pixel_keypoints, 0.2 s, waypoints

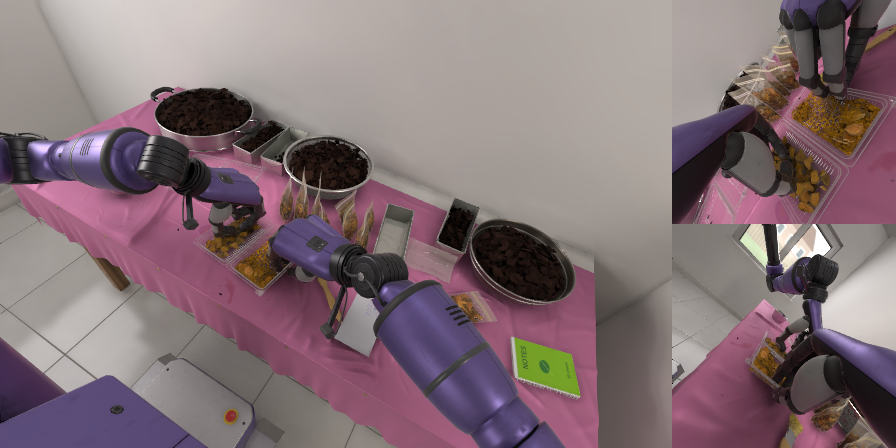R -132 115 881, -30 36 88, -72 -70 4, 6, tips 26 65 217, 41 96 220, 10 97 219, -18 73 103, -38 72 94. L -295 16 976, -24 60 77, -79 34 -51, 0, tips 29 -65 196, 31 -100 198, 11 -76 129, -17 -70 115, -38 -68 104. Camera 779, 10 -66 -74

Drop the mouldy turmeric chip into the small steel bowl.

R459544500453566500448559500t501504499i499496499m500499499r500500500l501500500 L400469500398509501404506501t500500500i500500500m500500500l500500500
